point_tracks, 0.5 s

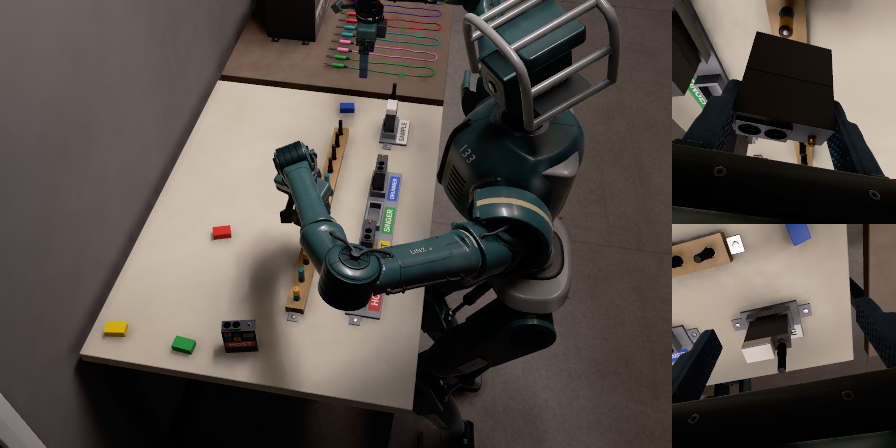R 80 -426 1635, 0 66 75, 18 -73 65, 110. L -54 -39 1365, 13 39 91, -86 -41 29, 65. Base. Camera 1995, 1 -66 -75
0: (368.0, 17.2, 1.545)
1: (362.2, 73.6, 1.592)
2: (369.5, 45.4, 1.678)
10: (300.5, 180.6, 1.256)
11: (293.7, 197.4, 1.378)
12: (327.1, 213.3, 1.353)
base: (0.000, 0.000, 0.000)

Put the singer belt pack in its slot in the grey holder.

0: (368.0, 17.1, 1.545)
1: (362.2, 73.5, 1.592)
2: (369.5, 45.4, 1.677)
10: (351.4, 151.5, 1.324)
11: (364.8, 174.6, 1.438)
12: (367.7, 199.6, 1.392)
